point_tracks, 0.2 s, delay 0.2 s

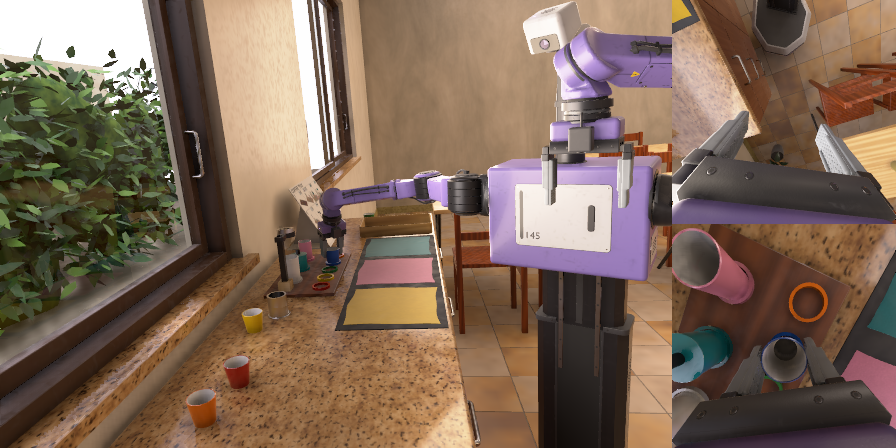R -16 102 1712, -1 89 45, 90 -19 40, 55. L 398 -42 741, 10 97 23, 77 7 -63, 94. Base. Camera 543, -10 -97 -23
0: (330.9, 221.5, 1.659)
1: (321.5, 252.9, 1.697)
2: (339.8, 248.5, 1.727)
10: (585.8, 120.1, 0.714)
11: (626.1, 197.9, 0.705)
12: (546.5, 195.7, 0.777)
base: (0.000, 0.000, 0.000)

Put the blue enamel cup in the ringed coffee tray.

0: (331.2, 223.5, 1.659)
1: (322.5, 254.7, 1.699)
2: (339.5, 250.5, 1.727)
10: (586.0, 120.1, 0.713)
11: (626.3, 197.9, 0.704)
12: (546.6, 195.8, 0.776)
